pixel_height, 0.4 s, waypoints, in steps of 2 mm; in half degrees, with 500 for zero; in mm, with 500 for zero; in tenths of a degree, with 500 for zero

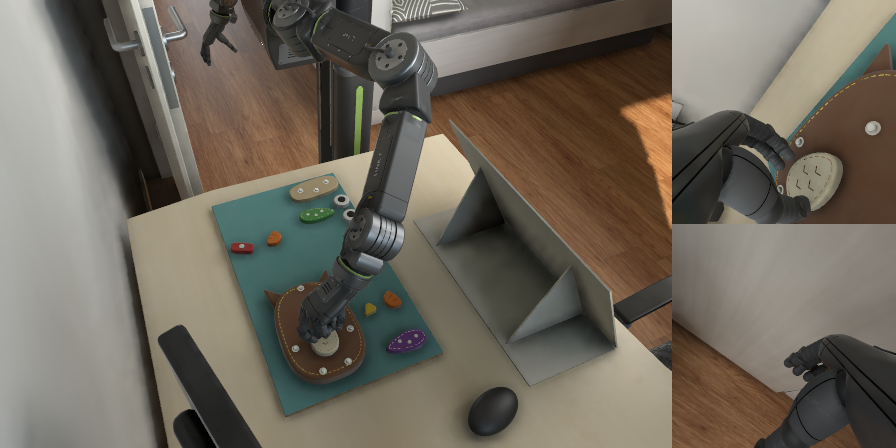R -383 883 1570, 27 96 8, -90 28 -34, 81, tips 13 -10 103, 18 89 104, 3 90 105, -11 90 102, -24 88 86. L -16 755 445, 9 98 -19, 91 0 41, 33, tips 12 -16 105, 20 -63 106, 5 -61 105, -8 -34 55, -18 -33 50. Base. Camera 1571, 0 74 67, 100 0 0

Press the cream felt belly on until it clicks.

R221055344500500500500 L323329407509482505478t500490500i500513500m500512500r500500500l500500500
